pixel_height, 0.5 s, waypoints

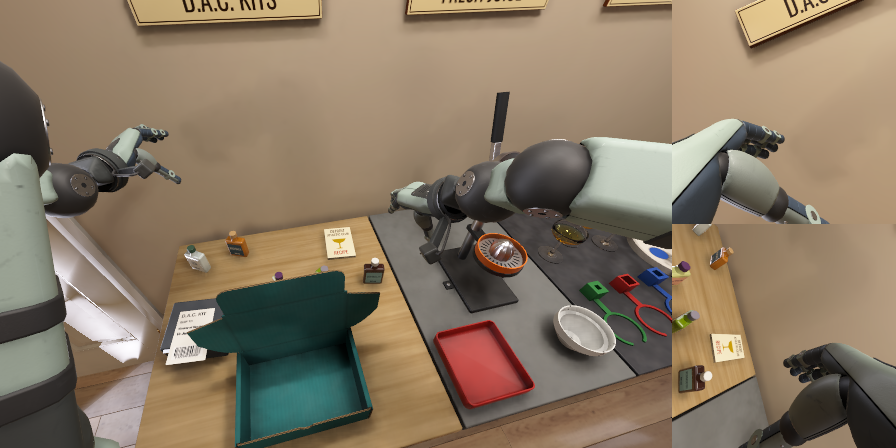R 140 364 366, 17 96 23, -58 -9 81, 81, tips 13 -10 103, 18 89 104, 3 90 105, -11 90 102. L -324 288 475, 32 69 65, 38 54 -76, 81, tips 13 10 103, 18 -89 104, 3 -90 105, -11 -90 102. Base. Head 7 45. Camera 663, 0 71 71, 100 0 0

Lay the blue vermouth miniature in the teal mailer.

R387256175518437485500 L202196247511456451500 B500500500
